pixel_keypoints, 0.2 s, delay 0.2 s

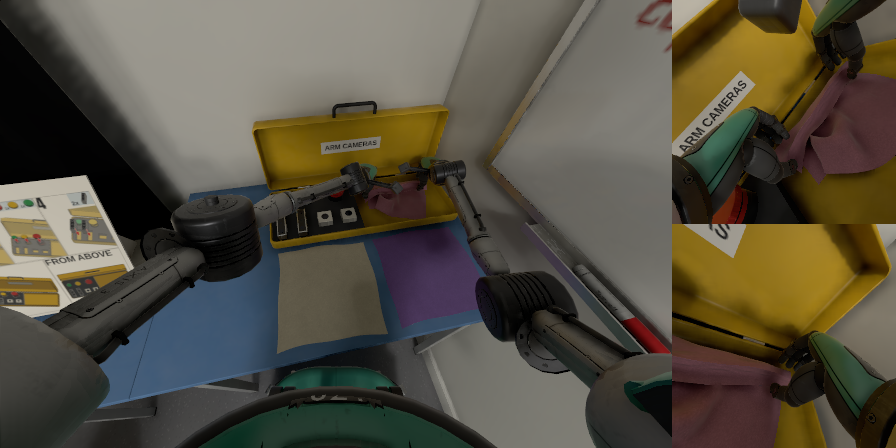R 289 -147 772, 5 39 92, 18 -91 38, 34, tips 15 22 125, 21 71 125, 4 71 125, -13 71 122, -28 74 109. L 106 -115 748, 8 41 91, -30 88 -37, 34, tips 15 -22 124, 21 -71 126, 4 -72 125, -12 -72 122, -28 -73 109. Base. Head 0 46. Camera 1315, 0 -62 -78

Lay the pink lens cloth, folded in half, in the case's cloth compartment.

R596391470584436477584419472t500500500i500500500m500500500r499500500l500500500 L532402472529448479532432474t500500500i500499500m500500500r500500500l500500500 B500500500
